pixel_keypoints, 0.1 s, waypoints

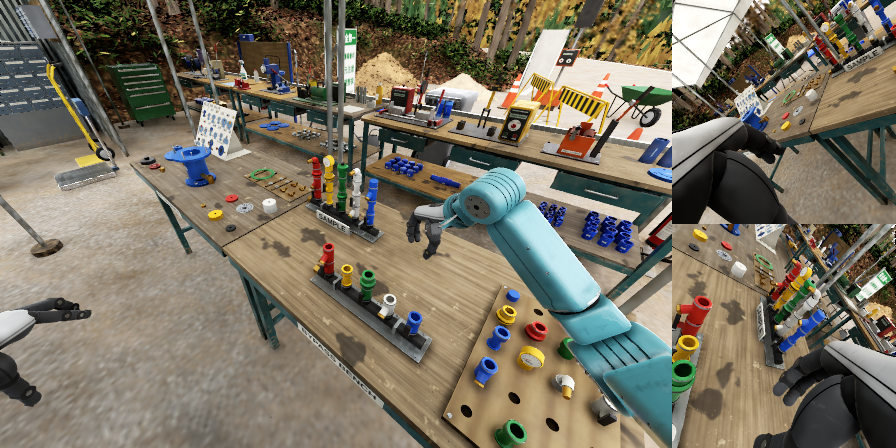R 198 50 577, -1 79 62, -23 -60 77, 42, tips 15 18 124, 24 75 125, 7 75 126. L -431 198 383, -1 60 80, 3 80 -60, 96, tips 15 12 123, 21 -106 124, 4 -106 125. Base. Head -8 38. Camera 620, 0 -79 -61

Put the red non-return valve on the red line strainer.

R638476466629557463611527476t500500500i499501500m500500500 L137660497195758497244633498 B500499500 E504500
